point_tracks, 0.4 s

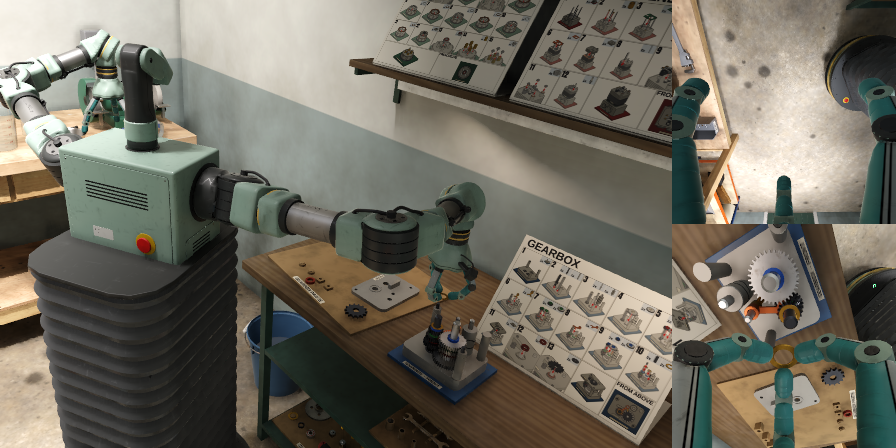R 242 166 1217, -9 89 44, -97 -18 17, 22, tips 0 -20 132, 17 9 132, -16 9 132. L -698 -308 1665, -9 89 44, 94 22 -25, 142, tips 0 82 147, 71 -41 147, -71 -41 147. Base. Camera 842, 9 -89 -44
0: (450.6, 250.1, 1.163)
1: (450.2, 297.7, 1.213)
2: (431.7, 294.0, 1.220)
3: (0.000, -0.020, 0.132)
4: (0.017, 0.009, 0.132)
5: (-0.016, 0.009, 0.132)
10: (107.4, 85.7, 1.612)
11: (133.3, 128.9, 1.644)
12: (89.9, 120.1, 1.686)
13: (0.000, 0.082, 0.147)
14: (0.071, -0.041, 0.147)
15: (-0.071, -0.041, 0.147)
base: (0.000, 0.000, 0.000)

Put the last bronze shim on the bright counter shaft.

0: (469.3, 261.9, 1.117)
1: (464.8, 310.8, 1.165)
2: (452.5, 307.6, 1.173)
3: (0.000, -0.017, 0.131)
4: (0.013, 0.008, 0.130)
5: (-0.011, 0.007, 0.130)
10: (107.5, 85.7, 1.613)
11: (133.4, 128.9, 1.645)
12: (90.0, 120.1, 1.686)
